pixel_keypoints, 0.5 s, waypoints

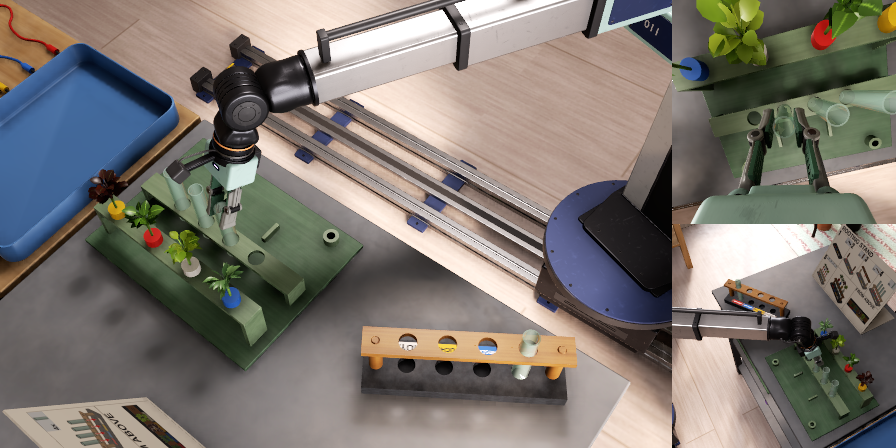R -186 -18 1276, -22 71 67, -62 -63 46, 25. Base. Camera 1164, -5 -56 -83

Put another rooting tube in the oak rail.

R391377477385470483378458474
